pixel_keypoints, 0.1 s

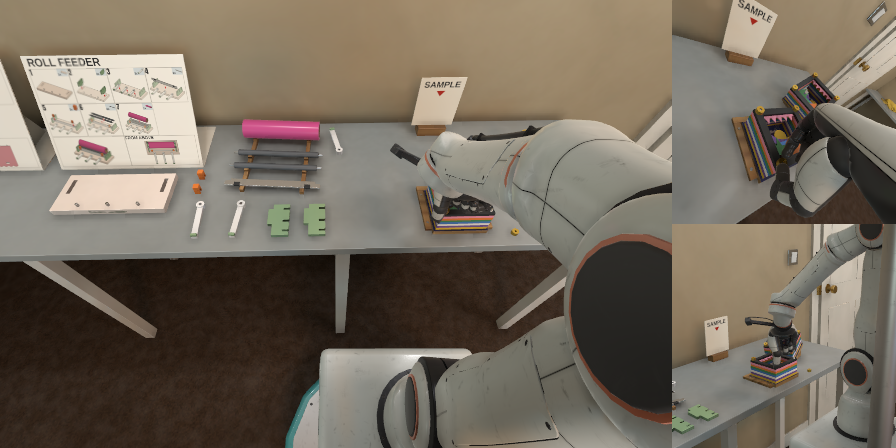R 265 -30 775, 0 58 81, 73 -55 39, 1, tips 25 50 154, 26 82 155, 9 62 103, -14 57 91, -30 56 82. Base. Head 0 54. Camera 1473, 0 -58 -81

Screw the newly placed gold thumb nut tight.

R623428500606482503610479497t500503499i500498500m500500498r499500498l500501498 B500500500
